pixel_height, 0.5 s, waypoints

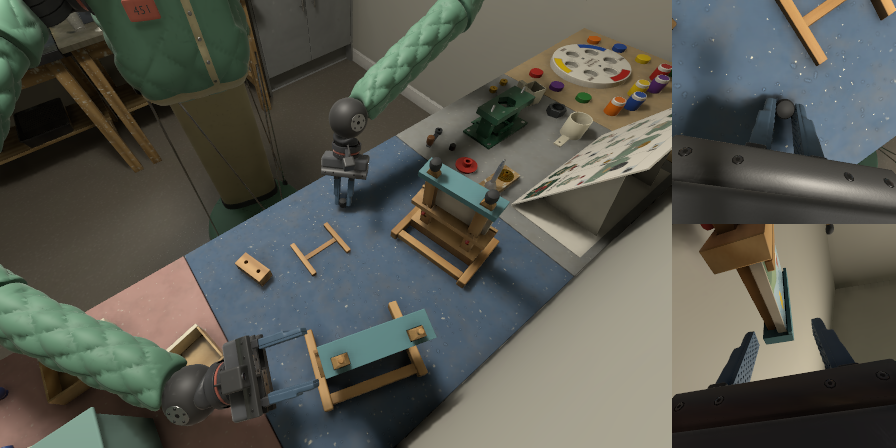R -70 494 93, 91 -38 18, -27 -19 94, 62. L -11 661 511, -8 91 -41, -98 0 19, 20. Camera 691, -4 83 55, 100 4 0

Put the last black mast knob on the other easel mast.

R289325171492527555500 L355212117505494501480
